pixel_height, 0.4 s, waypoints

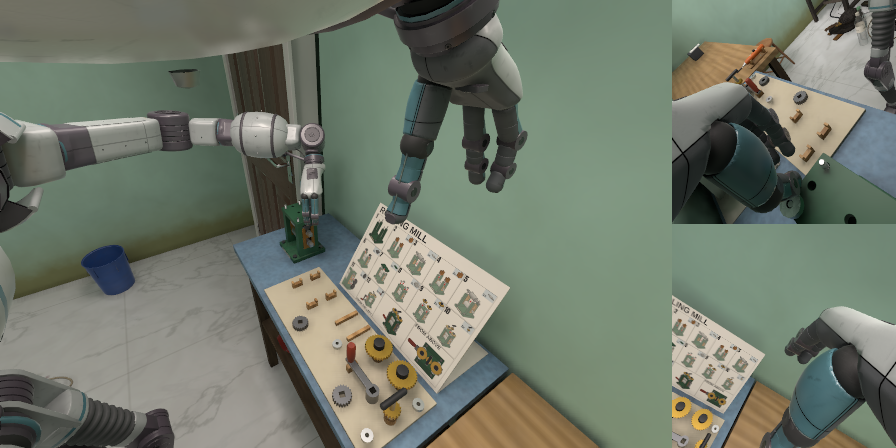R 121 155 300, 0 100 0, 83 0 55, 119, tips 21 -14 152, 30 130 154, 6 130 155. L -87 532 845, 0 100 -3, -10 3 99, 21, tips 27 -42 151, 34 -83 154, 9 -84 154. Camera 721, -1 56 83, 100 1 0

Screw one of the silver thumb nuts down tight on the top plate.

R445187566500500500500t500500500 L309214186500500500522t493523503i500500500m500500499
